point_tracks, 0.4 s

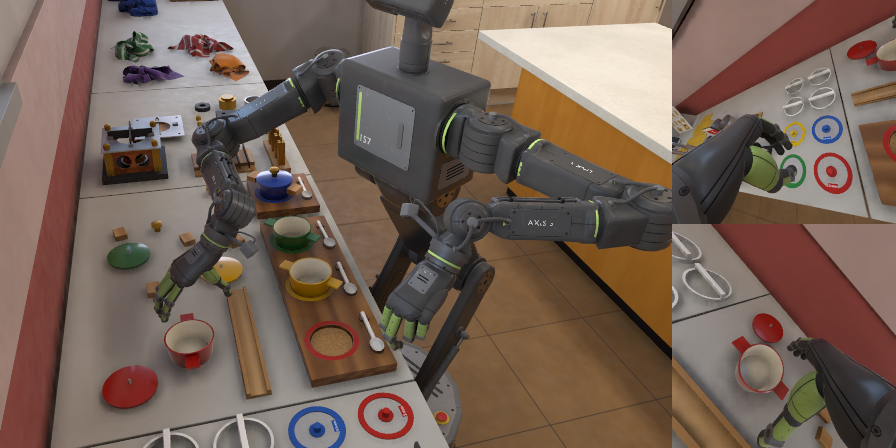R -286 167 1223, -4 82 57, -84 28 -47, 96, tips 15 -23 118, 21 116 118, 4 116 120, -13 117 116, -28 111 98. L 112 184 999, -4 82 57, 73 -36 58, 23, tips 15 -28 124, 24 -66 126, 6 -65 125, -10 -40 66, -21 -39 59. Base. Camera 936, 4 -83 -56
0: (189.8, 258.4, 1.154)
1: (221.8, 294.7, 1.250)
2: (168.2, 314.4, 1.196)
3: (0.015, -0.023, 0.118)
4: (0.021, 0.116, 0.118)
5: (0.004, 0.116, 0.120)
6: (-0.013, 0.117, 0.116)
7: (-0.028, 0.111, 0.098)
10: (410.1, 277.9, 0.931)
11: (410.4, 327.1, 1.012)
12: (393.4, 339.2, 0.987)
13: (0.015, -0.028, 0.124)
14: (0.024, -0.066, 0.126)
15: (0.006, -0.065, 0.125)
16: (-0.010, -0.040, 0.066)
17: (-0.021, -0.039, 0.059)
base: (0.000, 0.000, 0.000)

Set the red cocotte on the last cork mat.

0: (190.7, 255.7, 1.158)
1: (222.5, 292.4, 1.253)
2: (169.1, 311.8, 1.199)
4: (0.022, 0.116, 0.118)
6: (-0.013, 0.116, 0.116)
7: (-0.028, 0.114, 0.095)
10: (410.4, 273.6, 0.935)
11: (410.7, 323.3, 1.015)
12: (393.8, 335.1, 0.990)
13: (0.015, -0.027, 0.124)
17: (-0.021, -0.040, 0.059)
base: (0.007, 0.005, 0.002)
